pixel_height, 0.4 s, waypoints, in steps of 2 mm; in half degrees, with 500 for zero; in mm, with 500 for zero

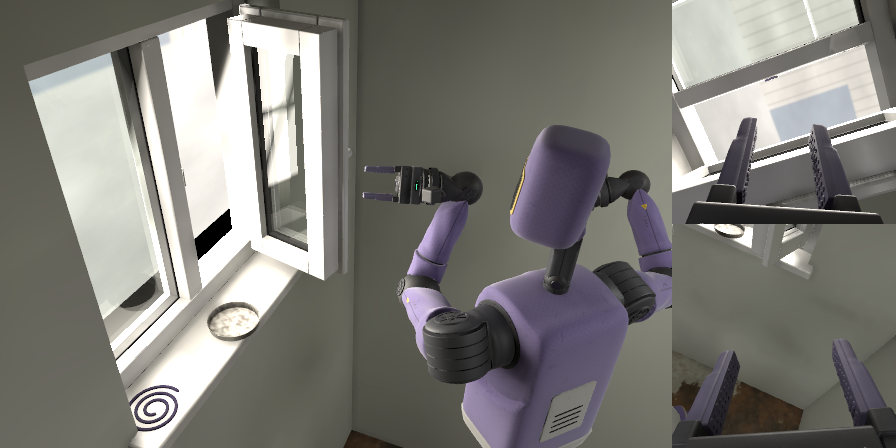R 461 608 1043, -95 30 12, 0 -36 93, 68. L 61 476 891, -100 -8 -1, 7 -89 44, 38. Camera 2233, 0 54 84, 100 1 0

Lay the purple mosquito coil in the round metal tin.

R545201813500500500500 L325208881460486472500
